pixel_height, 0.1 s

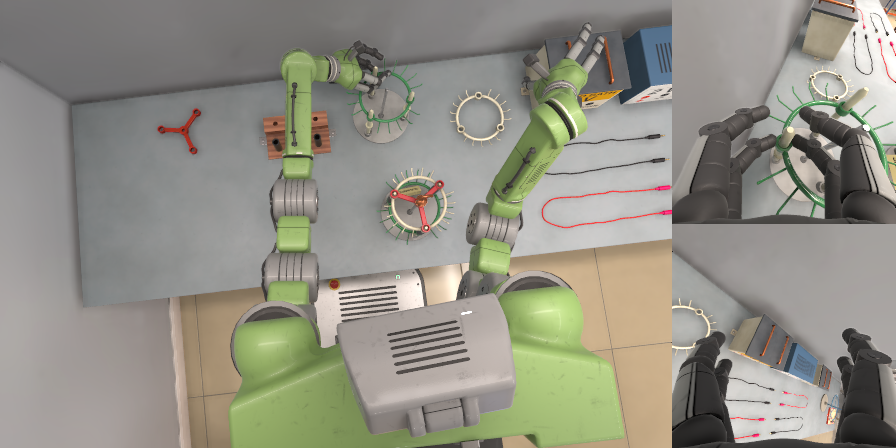R 449 949 439, 34 62 71, 53 -75 40, 126, tips 18 -74 147, 18 74 147, -18 74 147, -18 -74 147. L 87 1174 526, 77 59 25, 38 -10 -92, 32, tips 18 24 147, 18 -24 147, -18 -15 144, -18 16 145. Base. Camera 1345, -2 99 11, 100 2 0

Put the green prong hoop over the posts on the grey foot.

R560061396i500500500m500500500r500500500 L377074139500500500499i500500500m500517493r500482492 B500500500
